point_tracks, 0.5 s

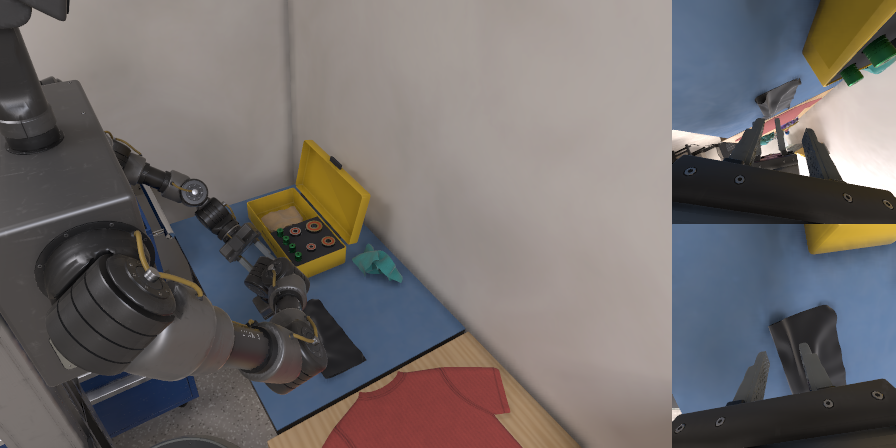R -129 232 1284, 16 53 83, 83 -53 19, 40. L -197 118 1351, 71 70 -6, 69 -71 -10, 49. Base. Camera 1072, 3 -76 -65
0: (274.1, 292.4, 1.184)
1: (276.4, 317.7, 1.279)
2: (295.6, 304.8, 1.290)
10: (233.4, 235.3, 1.358)
11: (272.2, 256.9, 1.347)
12: (255.2, 274.6, 1.354)
base: (0.000, 0.000, 0.000)

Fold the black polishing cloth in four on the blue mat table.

0: (262.4, 296.5, 1.215)
1: (275.9, 318.6, 1.312)
2: (291.4, 303.9, 1.315)
